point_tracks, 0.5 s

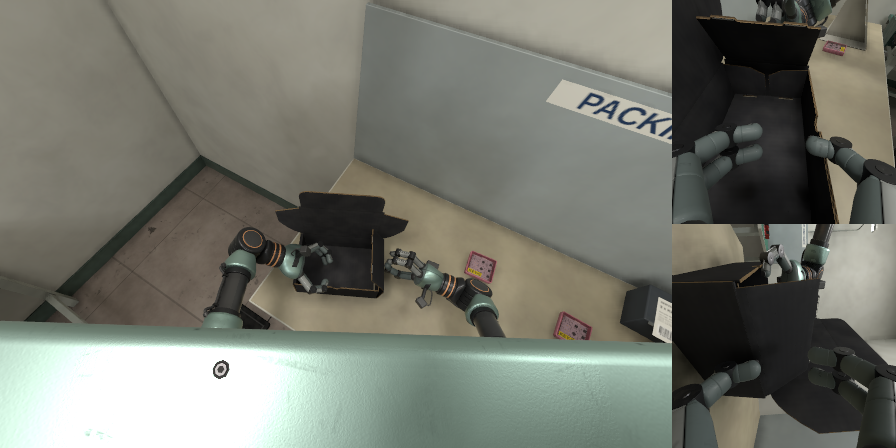R 135 98 766, -92 -37 16, 3 -45 -89, 45, tips 0 -31 129, 12 31 131, -12 31 131. L -18 132 781, 82 34 47, -8 87 -49, 42, tips 0 30 130, 12 -29 130, -12 -29 131. Base. Head 2 62. Camera 1629, 0 -47 -88
0: (428.7, 277.6, 0.747)
1: (383.3, 263.6, 0.795)
2: (387.9, 255.3, 0.737)
3: (0.000, -0.031, 0.129)
4: (0.012, 0.031, 0.131)
5: (-0.012, 0.031, 0.131)
10: (289.2, 258.9, 0.725)
11: (327.2, 282.2, 0.766)
12: (329.4, 260.7, 0.796)
13: (0.000, 0.030, 0.130)
14: (0.012, -0.029, 0.130)
15: (-0.012, -0.029, 0.131)
base: (0.000, 0.000, 0.000)
head: (0.032, 1.084)

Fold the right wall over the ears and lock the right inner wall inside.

0: (421.5, 265.8, 0.726)
1: (378.8, 266.2, 0.804)
2: (372.9, 256.3, 0.752)
3: (0.000, -0.032, 0.130)
10: (289.3, 260.9, 0.730)
11: (327.0, 283.7, 0.773)
12: (329.2, 261.9, 0.802)
13: (0.000, 0.031, 0.131)
15: (-0.012, -0.030, 0.130)
